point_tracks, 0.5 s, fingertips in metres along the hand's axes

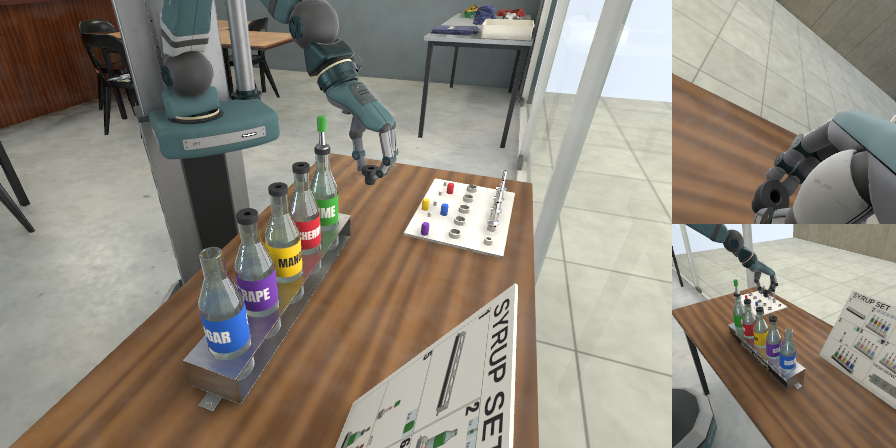R 58 -96 674, 1 84 54, 70 38 -61, 22, tips 15 28 124, 24 65 126, 7 65 125. Base. Camera 506, -1 -84 -54
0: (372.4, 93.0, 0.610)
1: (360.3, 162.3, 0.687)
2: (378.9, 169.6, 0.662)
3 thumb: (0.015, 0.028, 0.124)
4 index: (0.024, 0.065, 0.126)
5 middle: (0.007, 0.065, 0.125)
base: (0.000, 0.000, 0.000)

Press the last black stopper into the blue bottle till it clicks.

0: (310.6, 86.1, 0.512)
1: (309.2, 169.0, 0.585)
2: (318.4, 175.7, 0.566)
3 thumb: (0.017, 0.041, 0.121)
4 index: (0.023, 0.058, 0.124)
5 middle: (0.006, 0.059, 0.123)
